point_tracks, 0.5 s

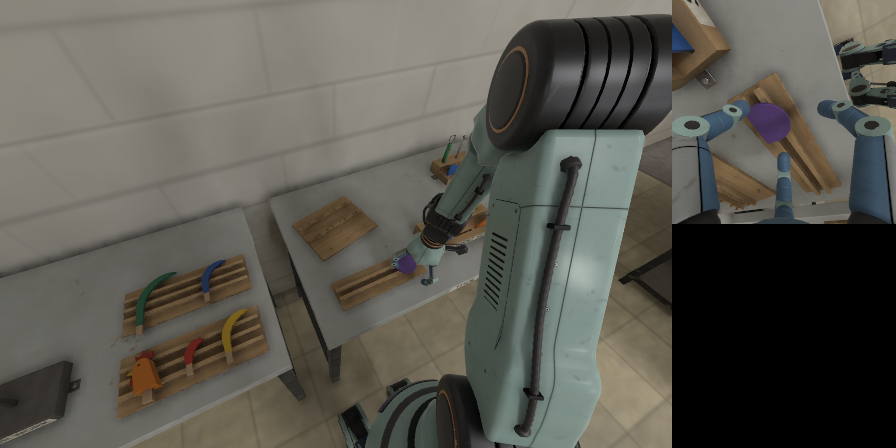R 228 122 765, -5 57 82, -57 66 -49, 86, tips 0 -51 147, 44 25 146, -44 25 147. Base. Camera 720, 0 -65 -76
0: (427.0, 244.4, 0.667)
1: (420.6, 252.0, 0.791)
2: (405.3, 278.8, 0.740)
3: (0.000, -0.051, 0.147)
4: (0.044, 0.025, 0.146)
5: (-0.044, 0.025, 0.147)
base: (0.000, 0.000, 0.000)

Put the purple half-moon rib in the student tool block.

0: (423.5, 250.4, 0.691)
1: (418.1, 256.4, 0.816)
2: (402.6, 283.7, 0.763)
3: (0.000, -0.053, 0.147)
4: (0.045, 0.026, 0.146)
5: (-0.045, 0.026, 0.146)
